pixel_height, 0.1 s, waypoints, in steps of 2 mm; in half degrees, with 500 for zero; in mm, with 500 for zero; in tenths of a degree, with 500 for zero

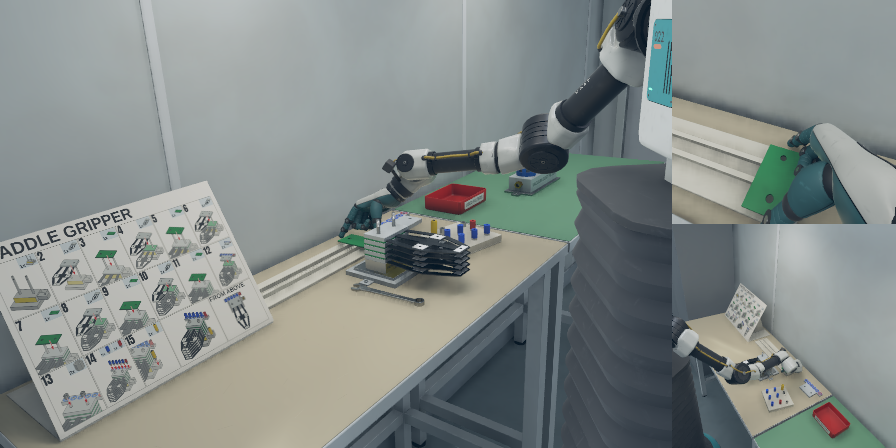R 24 518 1376, -34 85 -40, -77 0 64, 72, tips 15 -12 123, 15 106 124, 7 44 74, -10 41 66, -21 39 59. Base. Camera 1394, -2 33 94, 100 7 0

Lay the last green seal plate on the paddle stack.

R359238436500501501501t500499500i501501499m500500499r500500499l501500500 B500499500
